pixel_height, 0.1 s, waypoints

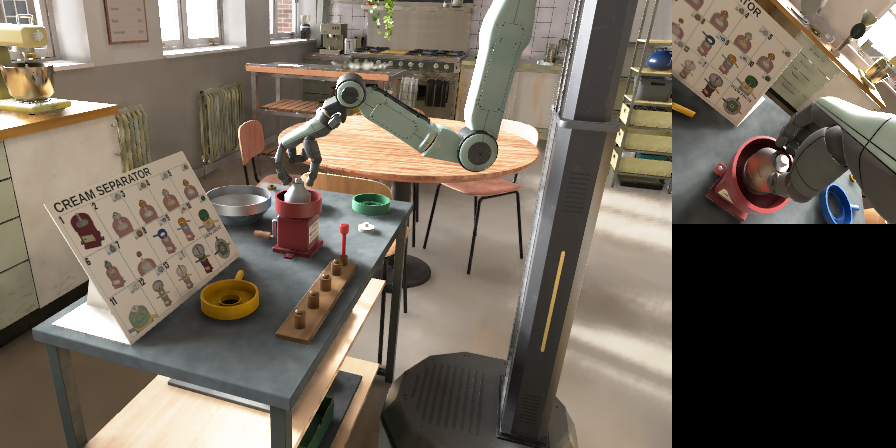R -87 402 1282, -1 100 2, -97 -1 25, 41, tips 19 25 148, 31 85 150, 8 86 150, -14 49 74. Base. Camera 599, 1 38 93, 100 -3 0

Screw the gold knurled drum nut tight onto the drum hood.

R297173209499499500501t500500500i500501500m501501500r500500504 B500500500
